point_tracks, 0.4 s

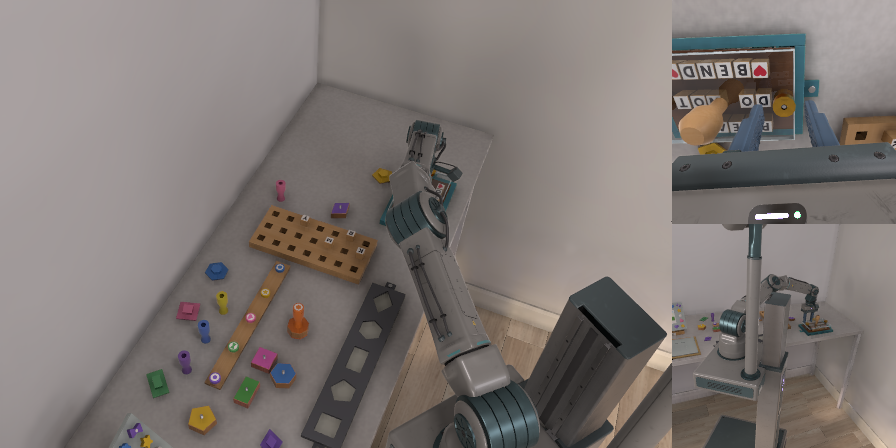R 192 -49 1823, -4 66 75, -33 70 -63, 44. Base. Camera 1413, 5 -66 -75
0: (418.2, 168.9, 1.733)
1: (415.4, 194.7, 1.844)
2: (408.7, 212.2, 1.803)
base: (0.000, 0.000, 0.000)

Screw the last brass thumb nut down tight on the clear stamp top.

0: (422.7, 143.9, 1.673)
1: (419.5, 172.1, 1.783)
2: (412.7, 189.7, 1.742)
